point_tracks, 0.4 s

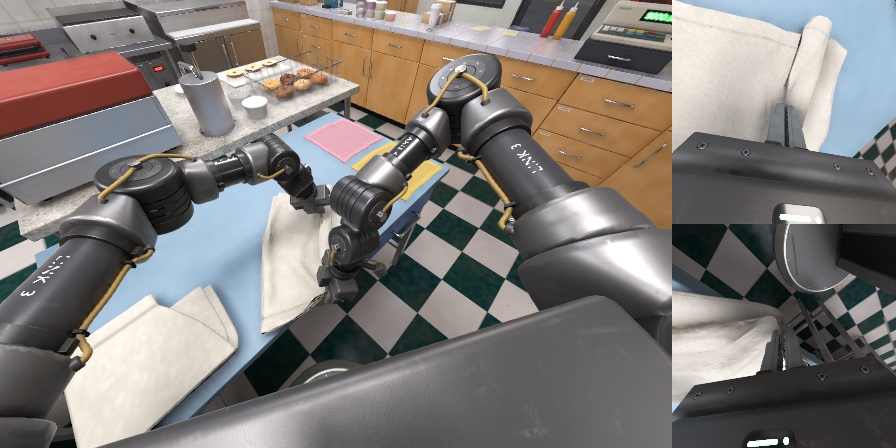R -18 179 555, -24 71 66, 26 70 -66, 5. L -51 -47 747, 25 32 91, 97 -12 -23, 2. Base. Head -14 52. Camera 1423, 0 -62 -78
0: (340.5, 267.2, 0.476)
1: (326.7, 290.8, 0.563)
2: (329.1, 300.1, 0.546)
10: (306.4, 193.0, 0.637)
11: (322.9, 208.4, 0.744)
12: (316.6, 209.2, 0.749)
base: (0.000, 0.000, 0.000)
head: (-0.250, 0.902)

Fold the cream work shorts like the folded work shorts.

0: (340.5, 267.2, 0.476)
1: (326.9, 291.7, 0.561)
2: (328.8, 299.1, 0.548)
10: (308.4, 187.5, 0.619)
11: (324.4, 204.2, 0.727)
12: (318.6, 205.0, 0.731)
